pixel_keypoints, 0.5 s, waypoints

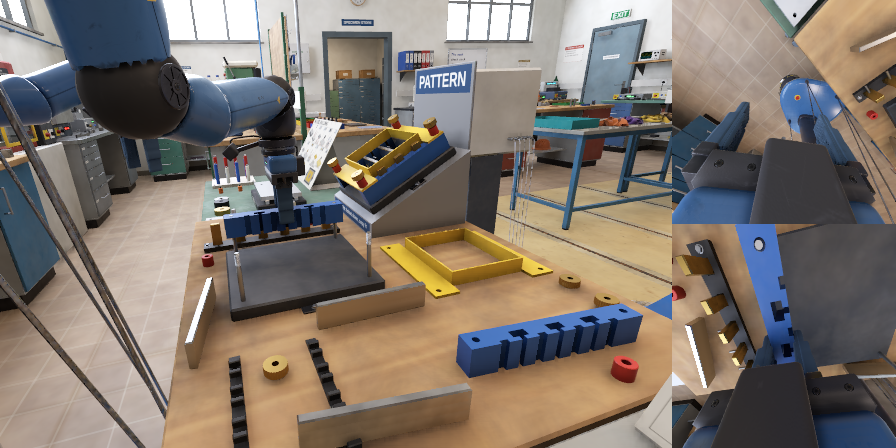R -103 -19 726, 5 94 34, 30 31 -90, 28. L -457 -142 859, 4 94 34, 80 17 -58, 94. Base. Camera 313, -4 -94 -34

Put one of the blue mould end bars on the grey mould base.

R442401503447488486449492521 L296332499320413499297407499 B500500500
